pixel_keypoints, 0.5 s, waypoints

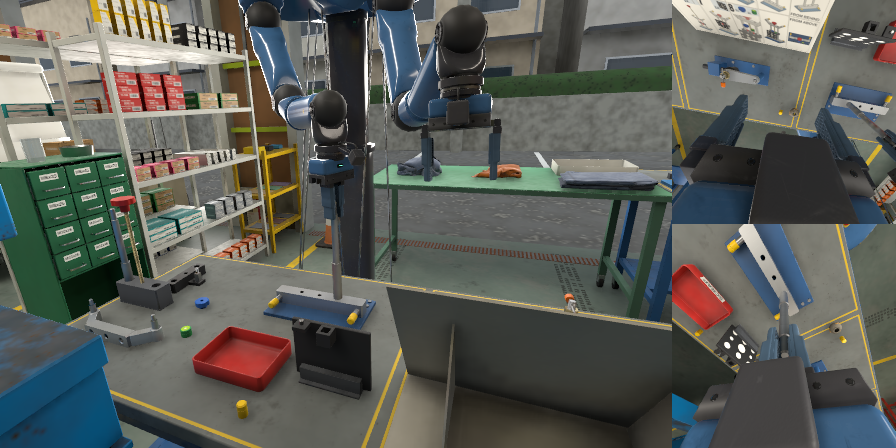R -5 -26 817, 4 95 31, 67 -26 69, 15. L 211 -86 617, 6 98 19, -91 -2 40, 94. Base. Camera 1231, -4 -95 -31

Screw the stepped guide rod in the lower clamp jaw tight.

R494402500490485495504478505 L622314500 B500500500
